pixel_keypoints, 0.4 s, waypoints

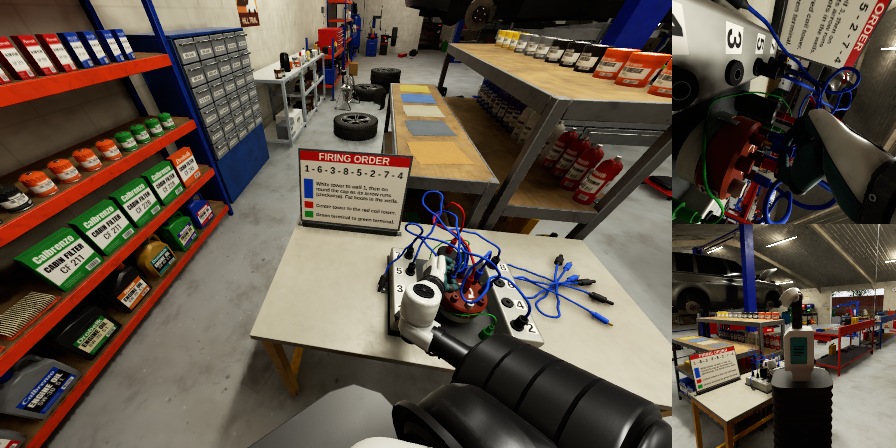R 334 151 659, 90 20 38, -15 -67 73, 3, tips 17 34 107, 18 58 109, 7 45 63, -10 43 56, -22 42 51. Base. Head -30 42. Camera 725, 0 -74 -67

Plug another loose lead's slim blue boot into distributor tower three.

R584571505617582510614576500t504525484i506476481r500500500l501500500 B500500500
